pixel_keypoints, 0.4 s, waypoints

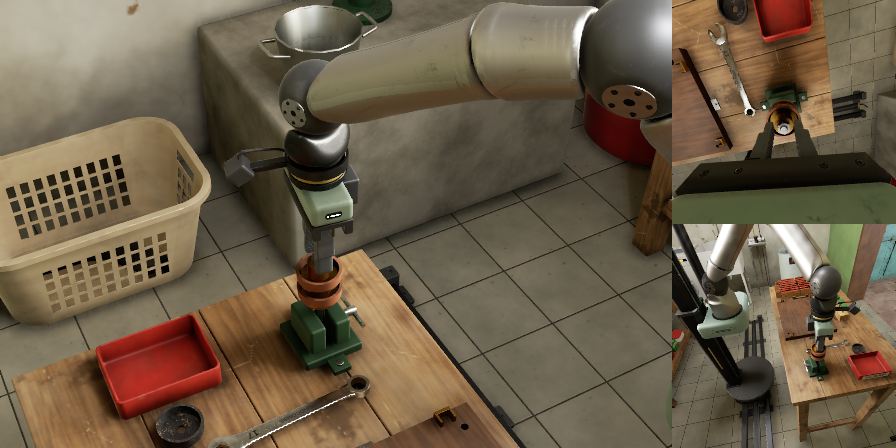R -21 34 1180, 0 74 67, -33 -64 70, 28. Camera 973, 0 -74 -67

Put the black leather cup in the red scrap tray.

R478409489492564477468492501
